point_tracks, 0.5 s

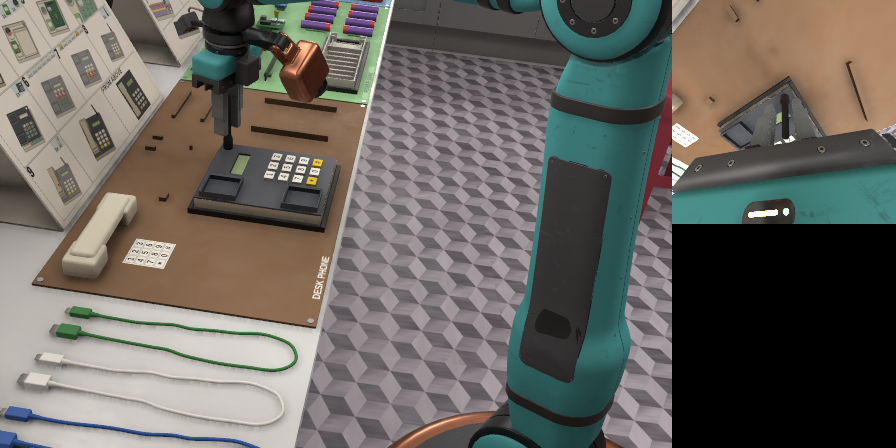R -164 -153 1194, -8 82 57, 47 -48 75, 24. Camera 635, 8 -82 -57
0: (226.6, 46.7, 1.125)
1: (218.2, 127.2, 1.177)
2: (234.6, 116.3, 1.210)

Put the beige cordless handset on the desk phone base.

0: (210.7, -24.4, 1.038)
1: (202.9, 69.9, 1.080)
2: (219.8, 52.0, 1.134)
